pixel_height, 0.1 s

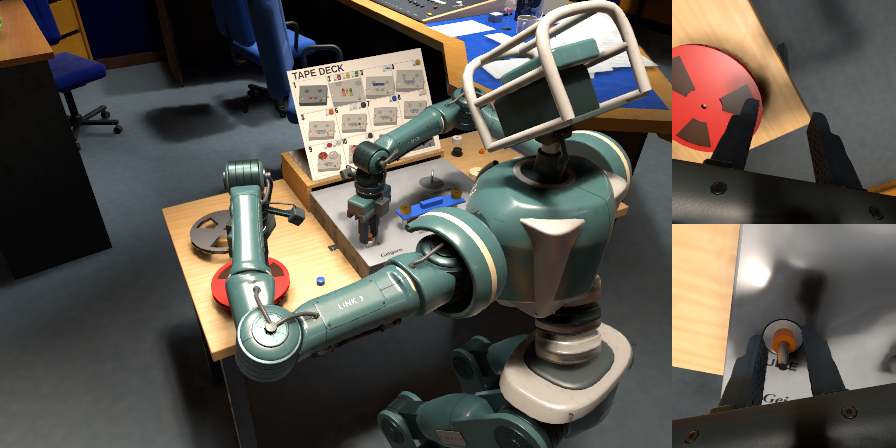R 64 754 994, 0 100 0, 62 0 78, 30. L -163 660 759, 0 100 0, -27 0 -96, 41. Base. Camera 838, -1 59 81, 100 2 0

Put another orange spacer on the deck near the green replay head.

R368227103500500500506 B500500500
